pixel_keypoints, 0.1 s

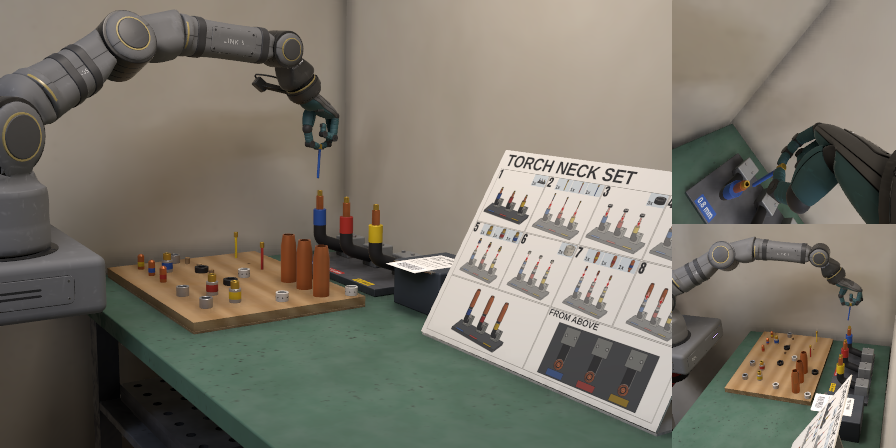R -27 -138 1692, -1 98 19, 75 -12 65, 0, tips 15 29 90, 17 44 92, 6 38 53. Base. Camera 396, 1 -98 -18

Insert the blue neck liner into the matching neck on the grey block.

R483302497481397501489395501t501505498i500495497m500500501 B500500500
